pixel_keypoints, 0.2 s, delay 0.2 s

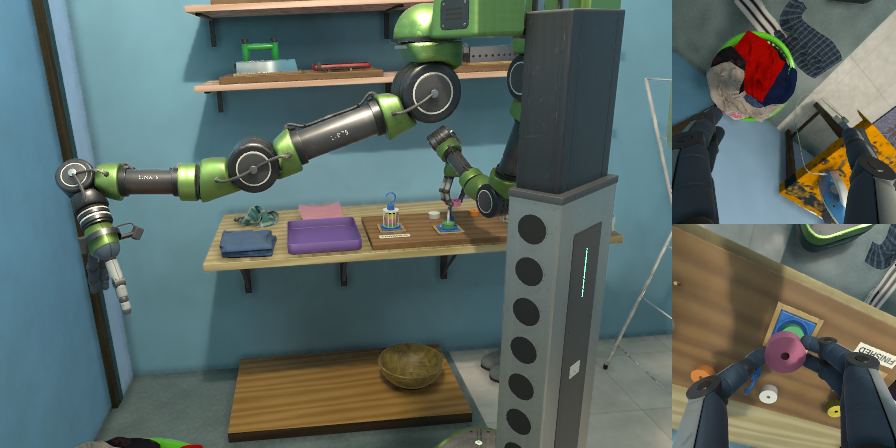R 423 -86 1961, 4 95 31, -85 20 -48, 35, tips 0 -26 145, 12 26 147, -12 26 147. L -451 144 1108, 4 95 30, 66 20 -73, 126, tips 0 75 145, 12 -74 147, -12 -74 147. Base. Camera 676, -4 -95 -30

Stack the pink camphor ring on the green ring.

R612413504616461502607465505t500511497i500491498m500491498 L266521500 B500500500
